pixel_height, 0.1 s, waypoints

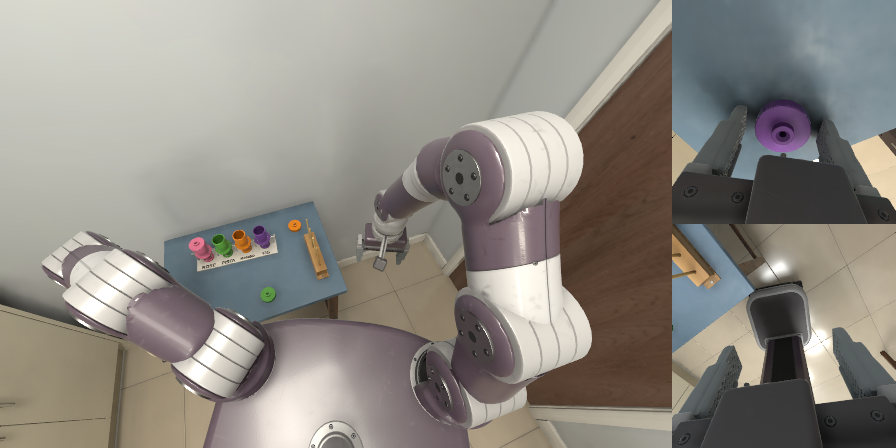R 116 627 319, 0 100 0, 100 0 -9, 94. L -469 903 221, 0 100 -1, 93 -1 -36, 73. Base. Camera 918, 0 83 56, 100 0 0

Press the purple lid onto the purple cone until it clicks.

R378256290500500500500 L194320014501500501500 B500500500
